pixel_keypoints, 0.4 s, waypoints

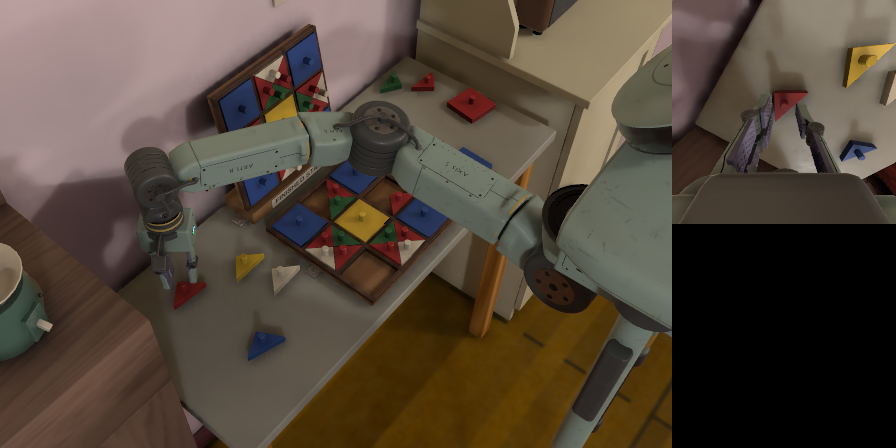R -271 85 1322, 1 63 78, 100 0 -1, 30. Base. Camera 1133, -1 -63 -77

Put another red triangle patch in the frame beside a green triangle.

R334520510332583509361583509 B500500500
